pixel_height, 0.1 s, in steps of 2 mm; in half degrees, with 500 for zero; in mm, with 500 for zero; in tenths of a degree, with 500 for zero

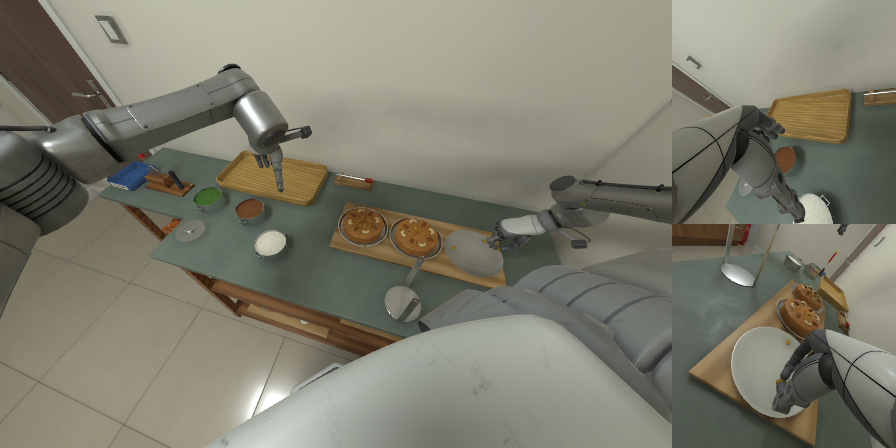R 547 643 409, 5 100 -2, -95 5 30, 0, tips 18 40 122, 19 61 123, 7 47 69, -11 46 61. L -174 415 519, 0 100 0, 46 0 -89, 104, tips 9 10 133, 25 -112 135, 7 -113 135, -11 -113 131. Base. Camera 1505, 0 78 63, 100 0 0

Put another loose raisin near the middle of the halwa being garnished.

R487242440500495500500t500506498i501494497m500501500r500500500 L275173545500500500500 B500500500
